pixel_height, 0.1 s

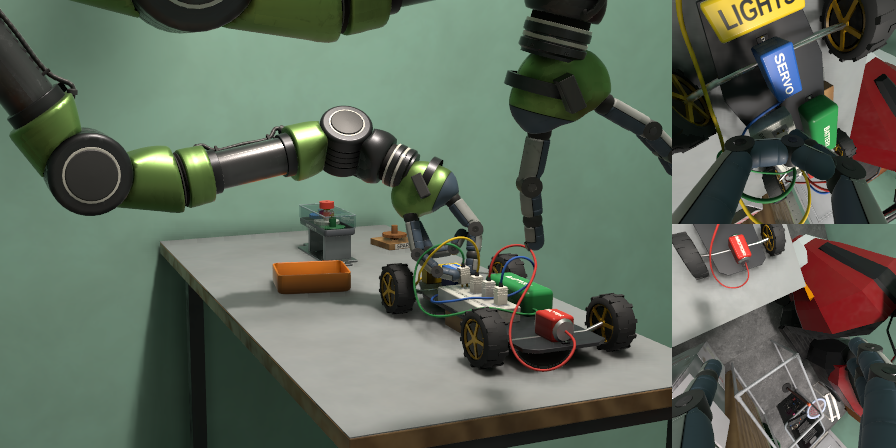R 250 141 864, 44 89 12, 89 -45 3, 126, tips 0 -75 146, 12 74 147, -12 74 147. L 163 289 1205, 40 86 -33, 90 -43 -3, 0, tips 0 13 148, 12 22 97, -12 -10 145. Camera 359, 0 19 98, 100 0 0

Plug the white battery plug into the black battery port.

R605199218500500500500 L463273064492500521500t500491497i500499500m500514495
